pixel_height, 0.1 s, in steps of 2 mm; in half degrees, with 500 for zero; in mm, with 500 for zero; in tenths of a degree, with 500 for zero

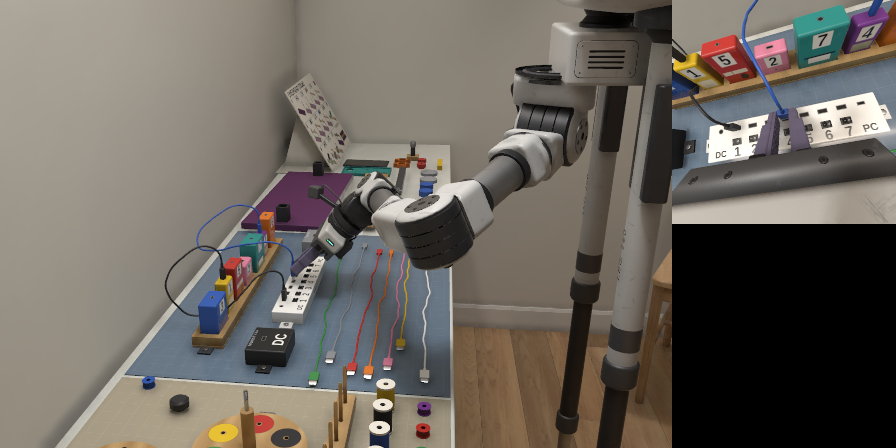R -85 559 1284, -70 71 10, 15 0 99, 14. Base. Camera 1381, -1 34 94, 100 2 0

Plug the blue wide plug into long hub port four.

R298268407500500500486 B500500500
